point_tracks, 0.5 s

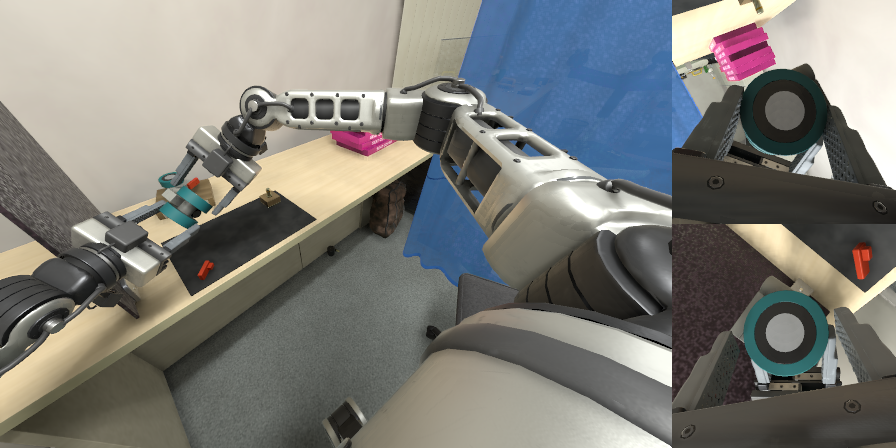R -267 -57 437, -71 64 30, 71 63 33, 75. L -302 -9 423, 22 -50 84, -77 -61 -17, 61. Base. Camera 439, 0 -75 -67
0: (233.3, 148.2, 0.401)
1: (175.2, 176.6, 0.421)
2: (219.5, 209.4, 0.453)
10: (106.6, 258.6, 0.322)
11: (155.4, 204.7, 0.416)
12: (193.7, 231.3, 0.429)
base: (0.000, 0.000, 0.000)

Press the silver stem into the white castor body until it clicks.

0: (250.1, 133.7, 0.411)
1: (209.6, 173.4, 0.452)
2: (234.5, 189.1, 0.470)
10: (106.2, 258.0, 0.322)
11: (157.7, 205.8, 0.416)
12: (191.2, 229.3, 0.428)
